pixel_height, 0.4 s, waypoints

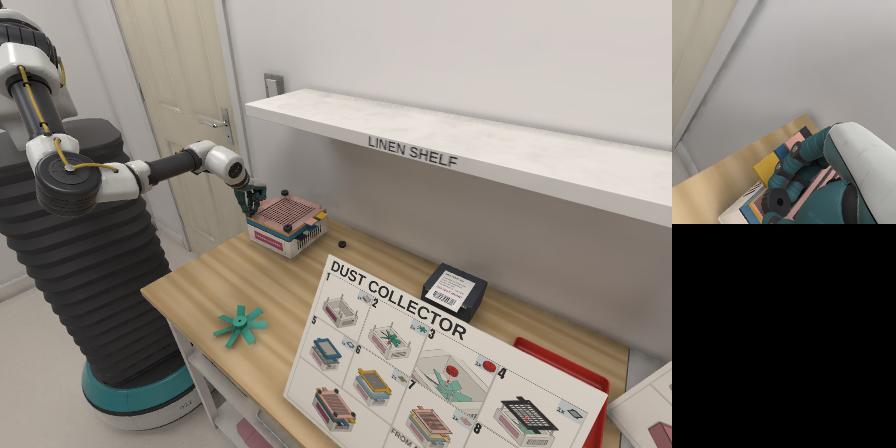R -270 532 885, 1 100 -1, 22 1 98, 16, tips 15 32 124, 24 63 125, 5 63 124, -10 40 60, -21 40 54. Base. Camera 647, -1 55 83, 100 1 0

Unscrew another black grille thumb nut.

R250209116501424501485t501512496i499492498m500494498r500501498l500501499 B500500500
